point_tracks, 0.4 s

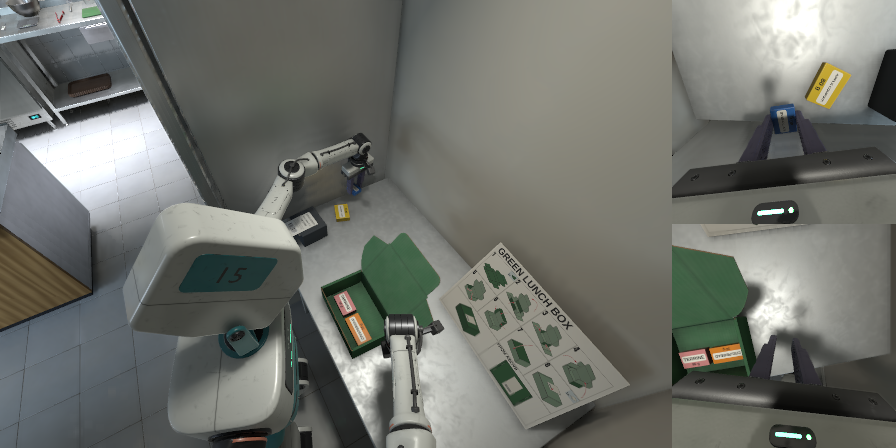R 173 374 863, 15 60 78, 12 77 -62, 29. L 79 -155 1383, -4 53 85, -79 51 -36, 42. Base. Camera 1066, -4 -62 -78
0: (399.7, 348.3, 0.769)
1: (397.0, 352.3, 0.878)
2: (401.5, 371.0, 0.848)
10: (356.1, 168.5, 1.281)
11: (347.9, 190.5, 1.372)
12: (358.8, 183.9, 1.394)
base: (0.000, 0.000, 0.000)

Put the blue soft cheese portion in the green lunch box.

0: (399.6, 348.6, 0.769)
1: (397.0, 352.6, 0.878)
2: (401.5, 371.3, 0.848)
10: (353.9, 170.7, 1.200)
11: (345.3, 192.7, 1.296)
12: (358.2, 187.5, 1.310)
